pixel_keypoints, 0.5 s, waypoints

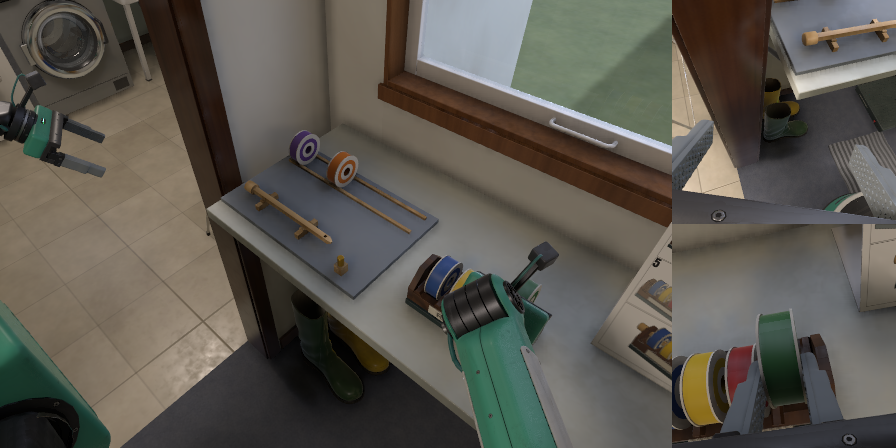R 277 122 719, 52 10 85, 72 48 -50, 28. L -479 -143 940, 71 28 65, 34 67 -66, 110. Camera 741, -3 -70 -71

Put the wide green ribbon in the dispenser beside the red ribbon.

R654650549661631537681650546 L196356500263421500262367500
